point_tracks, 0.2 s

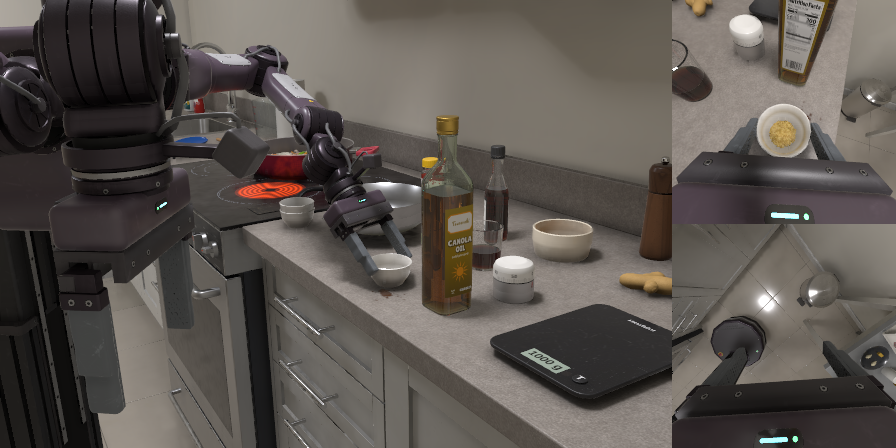R -135 89 477, 4 96 29, -17 30 -94, 110. L 86 61 1110, 50 82 -27, -73 23 -65, 73. Base. Camera 426, -4 -96 -29
0: (123.7, 184.8, 0.441)
1: (181.0, 309.5, 0.538)
2: (101.0, 396.6, 0.416)
10: (350.2, 201.0, 1.142)
11: (367.3, 267.1, 1.080)
12: (405.2, 252.1, 1.140)
base: (0.000, 0.000, 0.000)

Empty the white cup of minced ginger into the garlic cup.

0: (123.6, 184.6, 0.442)
1: (180.8, 309.5, 0.538)
2: (100.7, 396.3, 0.416)
10: (350.1, 188.4, 1.143)
11: (370.0, 252.8, 1.084)
12: (403.4, 239.9, 1.139)
